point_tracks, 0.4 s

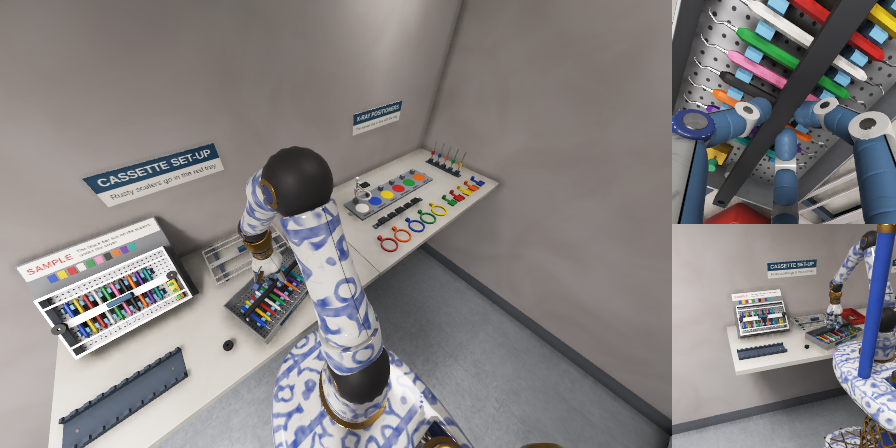R -206 190 754, 4 72 69, -84 -36 42, 18, tips 0 -19 147, 14 9 145, -13 9 146. Base. Camera 733, 0 -71 -71
0: (265.0, 257.7, 0.671)
1: (278.1, 282.2, 0.746)
2: (269.9, 276.9, 0.762)
3: (0.000, -0.019, 0.147)
4: (0.014, 0.009, 0.145)
5: (-0.013, 0.009, 0.146)
base: (0.000, 0.000, 0.000)

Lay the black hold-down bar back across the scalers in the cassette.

0: (265.3, 258.5, 0.674)
1: (276.7, 281.8, 0.752)
2: (271.6, 278.6, 0.762)
3: (0.000, -0.014, 0.145)
4: (0.012, 0.006, 0.144)
5: (-0.010, 0.006, 0.144)
